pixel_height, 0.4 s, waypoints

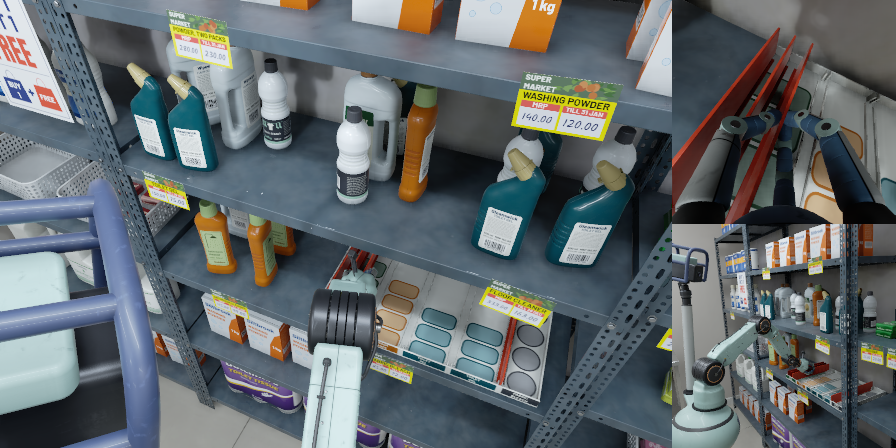R 75 1020 866, 19 53 82, 92 20 -34, 1, tips 0 -11 147, 6 4 146, -6 4 146. Base. Camera 1071, 0 69 72, 100 0 0

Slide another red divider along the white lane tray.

R362275051493506486499t500511495i488493492m513491491 B500500500
